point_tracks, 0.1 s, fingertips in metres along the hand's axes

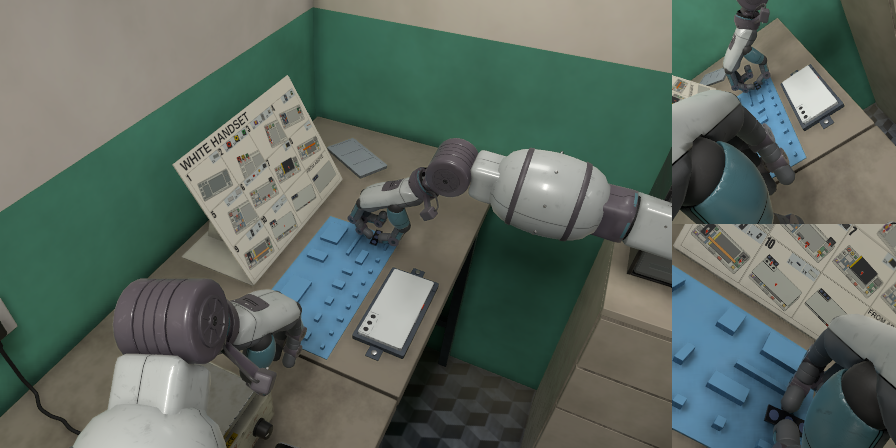R 84 30 1144, -6 73 68, -88 -36 31, 1, tips 24 42 134, 27 73 136, 9 54 87. L -84 197 735, 0 75 66, -45 59 -67, 30, tips 21 -33 153, 30 -83 155, 6 -83 154. Base. Camera 786, 0 -75 -66
0: (381.5, 194.0, 1.062)
1: (379.1, 239.2, 1.140)
2: (370.2, 235.5, 1.147)
3 thumb: (0.024, 0.042, 0.134)
4 index: (0.027, 0.073, 0.136)
5 middle: (0.009, 0.054, 0.087)
10: (265.4, 310.8, 0.656)
11: (263.0, 382.1, 0.718)
12: (282.5, 353.8, 0.752)
13 thumb: (0.021, -0.033, 0.153)
14 index: (0.030, -0.083, 0.155)
15 middle: (0.006, -0.083, 0.154)
base: (0.000, 0.000, 0.000)

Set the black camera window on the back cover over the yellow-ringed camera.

0: (381.5, 193.6, 1.061)
1: (379.0, 238.7, 1.140)
2: (370.4, 235.2, 1.146)
3 thumb: (0.024, 0.046, 0.132)
4 index: (0.028, 0.069, 0.134)
5 middle: (0.009, 0.054, 0.083)
10: (265.4, 310.7, 0.656)
11: (263.1, 382.0, 0.718)
12: (282.5, 353.7, 0.752)
14 index: (0.030, -0.083, 0.154)
